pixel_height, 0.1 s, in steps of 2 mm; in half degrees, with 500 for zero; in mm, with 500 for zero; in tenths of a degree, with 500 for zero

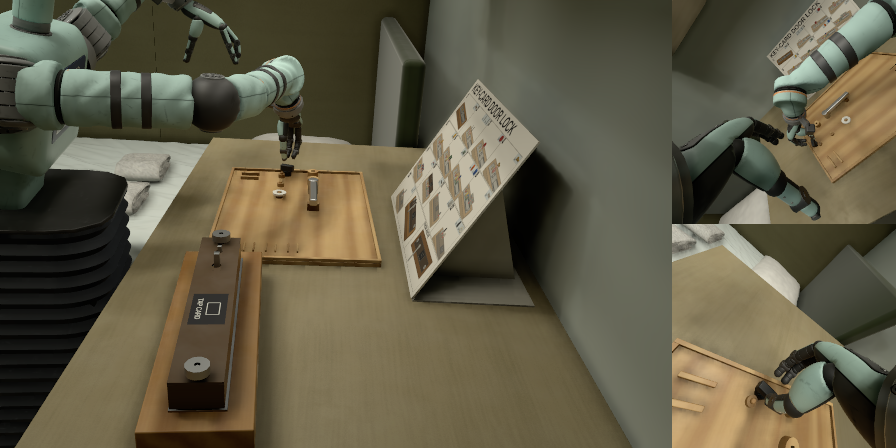R -85 451 1352, -5 99 -13, 33 14 93, 23, tips 13 22 104, 20 57 105, 5 57 105. L -247 243 1331, 0 100 0, -99 0 -12, 81, tips 13 10 103, 18 -89 104, 3 -90 105. Base. Camera 1327, 2 41 91, 100 -5 0

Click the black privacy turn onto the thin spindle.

R287155437500500500501t500500500i500500500m500500500 L210058542500500500500 B500500500
